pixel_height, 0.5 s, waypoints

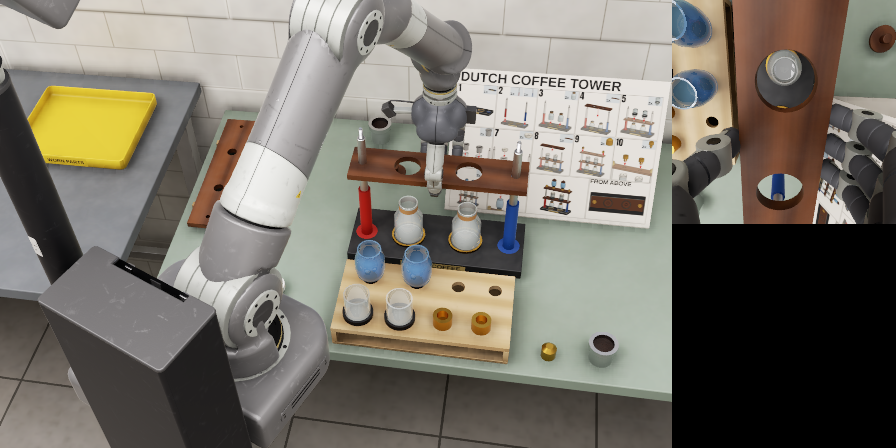R 111 1224 1259, 0 100 1, 20 -1 98, 74, tips 0 -51 176, 30 47 178, 0 47 178, -30 47 178. Base. Camera 1451, -5 74 68, 100 7 0

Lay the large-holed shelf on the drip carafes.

R437188167501500500485t500525496i500487498m500487498r500487498 B500500500
